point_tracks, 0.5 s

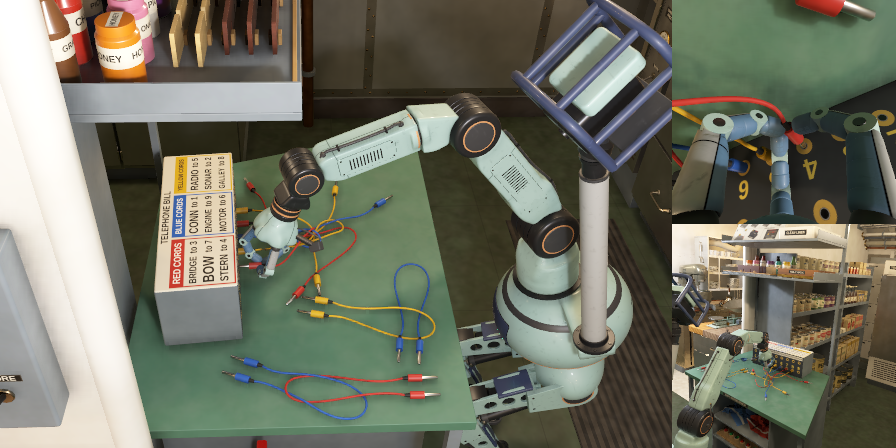R -161 89 1555, -38 74 55, -69 17 -70, 6, tips 0 -7 130, 13 10 132, -9 -1 130. Base. Camera 1112, 2 -76 -65
0: (277.6, 222.9, 1.488)
1: (263.1, 264.2, 1.564)
2: (253.7, 266.8, 1.545)
3: (0.000, -0.007, 0.130)
4: (0.013, 0.010, 0.132)
5: (-0.009, -0.001, 0.130)
base: (0.000, 0.000, 0.000)

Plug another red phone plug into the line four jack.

0: (286.4, 228.5, 1.503)
1: (253.4, 265.2, 1.559)
2: (247.3, 265.3, 1.542)
3: (0.000, 0.003, 0.123)
4: (-0.005, -0.002, 0.119)
5: (0.006, -0.003, 0.119)
